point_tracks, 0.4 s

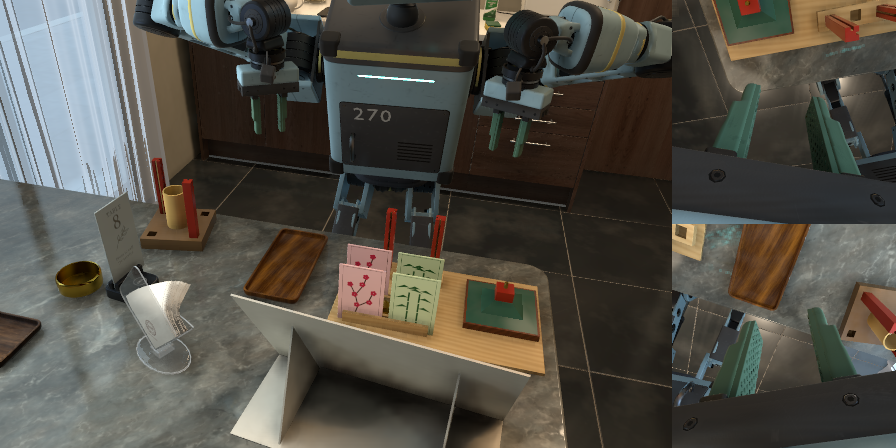R -133 -198 1112, -3 84 54, -94 16 -30, 38. L 324 -148 1055, -4 85 53, -79 -35 50, 37. Base. Camera 783, 3 -85 -53
0: (266.6, 65.5, 1.048)
1: (282.7, 123.4, 1.121)
2: (254.7, 126.3, 1.104)
10: (518.5, 83.7, 0.991)
11: (491.0, 141.3, 1.069)
12: (519.5, 149.7, 1.040)
base: (0.000, 0.000, 0.000)

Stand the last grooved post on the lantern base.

0: (266.1, 65.8, 1.048)
1: (282.3, 123.6, 1.121)
2: (254.3, 126.6, 1.104)
10: (518.0, 83.7, 0.991)
11: (490.6, 141.3, 1.068)
12: (519.1, 149.7, 1.040)
base: (-0.010, 0.013, 0.067)
